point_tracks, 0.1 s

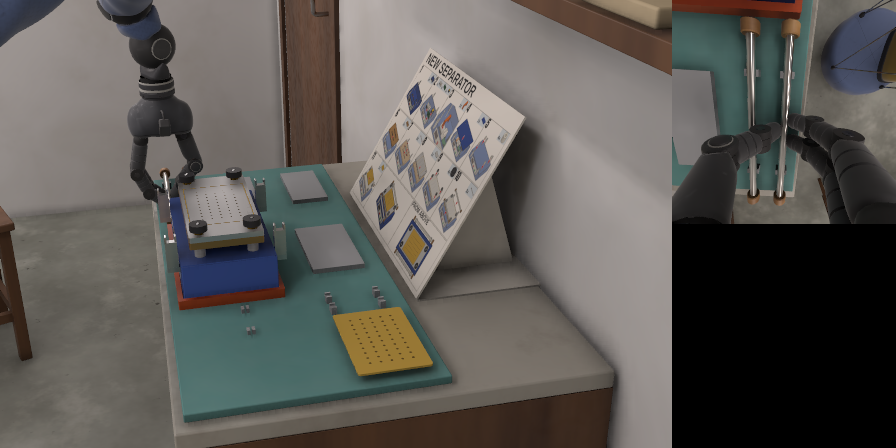R -301 -59 1660, 2 91 41, -98 11 -19, 5, tips 0 -14 176, 15 13 178, -15 13 178. Base. Camera 650, -2 -91 -41
0: (160.1, 126.0, 1.611)
1: (173.9, 189.3, 1.663)
2: (159.8, 190.7, 1.658)
3: (0.000, -0.014, 0.176)
4: (0.015, 0.013, 0.178)
5: (-0.015, 0.013, 0.178)
base: (0.000, 0.000, 0.000)

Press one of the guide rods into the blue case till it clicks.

0: (159.9, 126.0, 1.611)
1: (172.3, 189.4, 1.662)
2: (161.0, 190.5, 1.658)
3: (0.000, 0.000, 0.170)
4: (0.015, 0.004, 0.173)
5: (-0.015, 0.003, 0.174)
